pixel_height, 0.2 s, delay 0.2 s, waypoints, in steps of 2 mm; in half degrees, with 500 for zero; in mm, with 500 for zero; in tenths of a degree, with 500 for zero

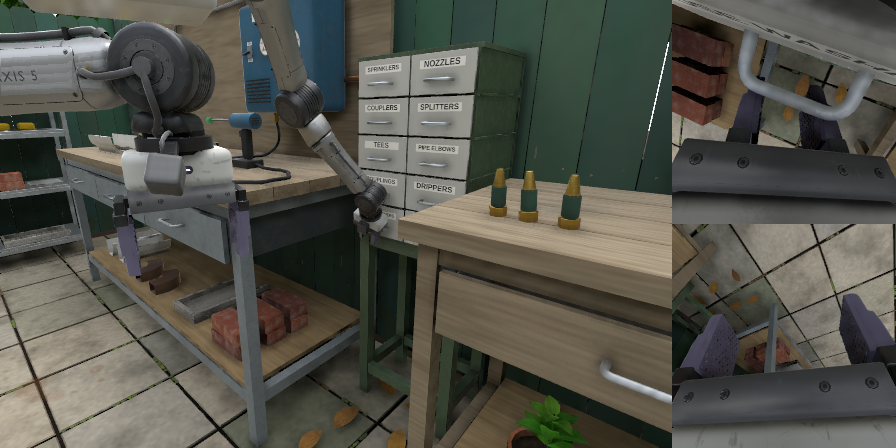R -156 137 368, 0 100 0, -88 0 -47, 94. L 105 388 1150, 4 84 54, 79 31 -53, 35. Base. Camera 1084, 0 29 96, 100 1 0

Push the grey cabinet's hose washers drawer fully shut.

R192248473500500500500 L369231353501500499540 B500500500
